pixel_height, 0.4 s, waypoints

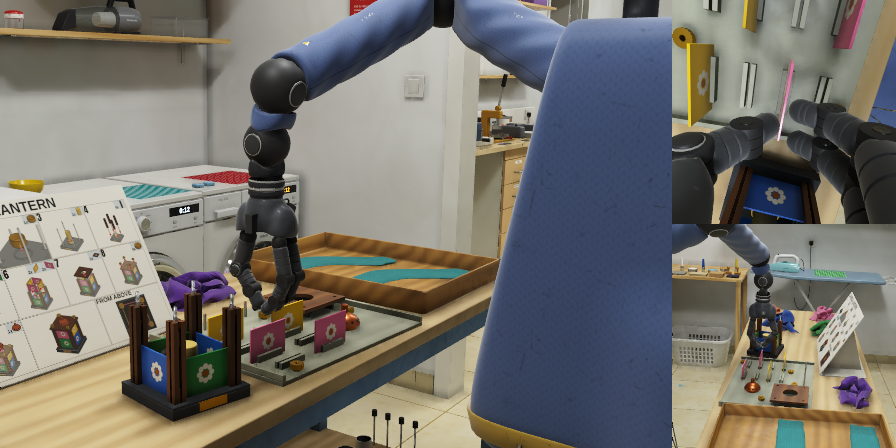R -112 393 1356, -1 100 0, 86 1 -51, 7, tips 0 -15 176, 15 14 178, -15 14 178. Camera 506, 0 19 98, 100 -2 0

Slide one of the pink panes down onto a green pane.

R266305101500514499499t500500500i500499500m500500500
